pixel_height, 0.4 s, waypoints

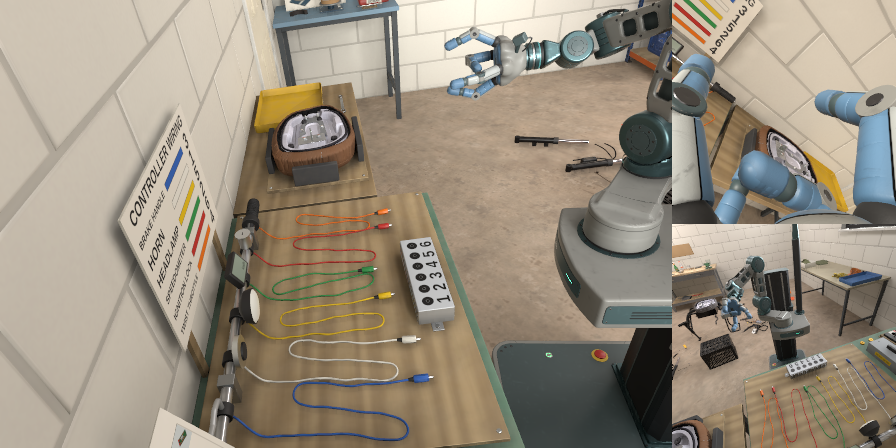R 224 421 1113, -99 7 10, 10 -2 99, 51, tips 0 -93 158, 52 0 158, 0 -23 98, -52 0 158. Base. Camera 790, -7 60 80, 99 12 0

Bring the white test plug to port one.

R453067369500500500499i500500500m500500500r500500500 B542499490
